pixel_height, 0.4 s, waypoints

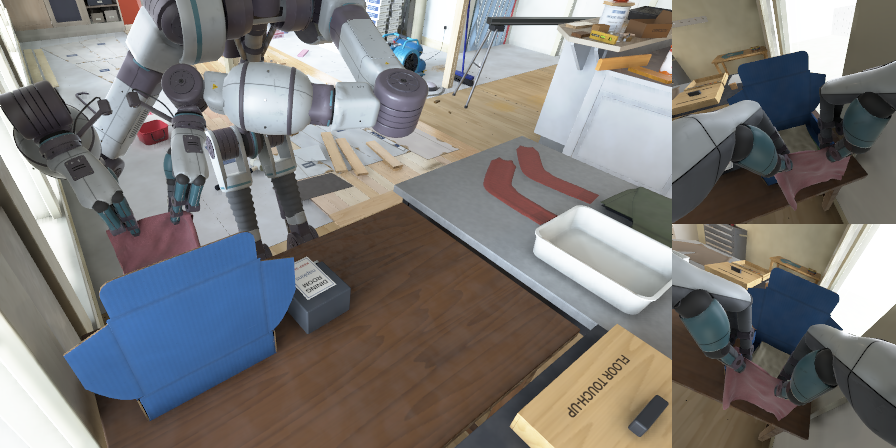R -390 500 620, 17 98 12, 57 0 -82, 0, tips 22 44 154, 25 64 155, 9 55 84. L -315 497 666, -31 93 -22, -58 0 82, 0, tips 21 -48 155, 24 -68 156, 9 -55 84. Base. Camera 736, 2 61 79, 100 -3 0

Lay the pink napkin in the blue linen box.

R133242196499500499500t500510497i501492497m500500499 L177227199499499499500t500490497i501508498m500500500 B500500500
